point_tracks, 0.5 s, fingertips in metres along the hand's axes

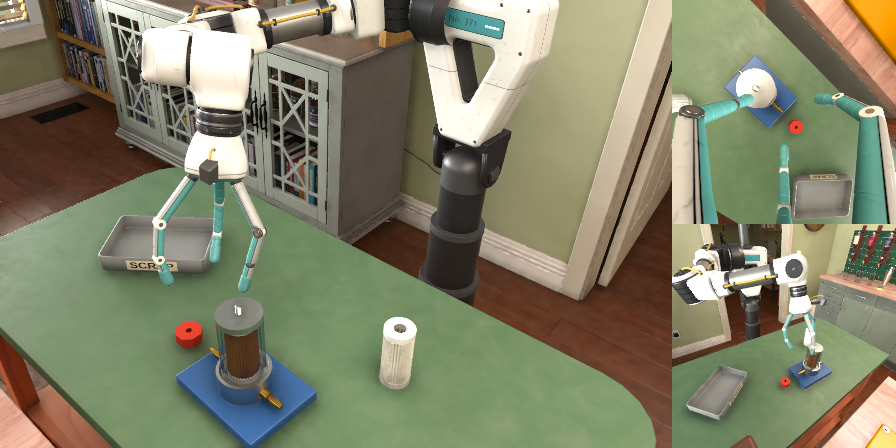R -181 69 853, -13 94 33, -89 -26 38, 103, tips 0 -58 200, 50 29 200, -50 29 199. Camera 744, 2 -83 -56
0: (213.8, 191.0, 0.814)
1: (244.3, 283.8, 0.830)
2: (174.6, 259.1, 0.877)
3 thumb: (0.000, -0.058, 0.200)
4 index: (0.050, 0.029, 0.200)
5 middle: (-0.050, 0.029, 0.199)

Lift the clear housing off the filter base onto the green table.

0: (246.5, 193.3, 0.796)
1: (258.5, 294.3, 0.774)
2: (207.2, 265.1, 0.858)
5 middle: (-0.051, 0.029, 0.199)
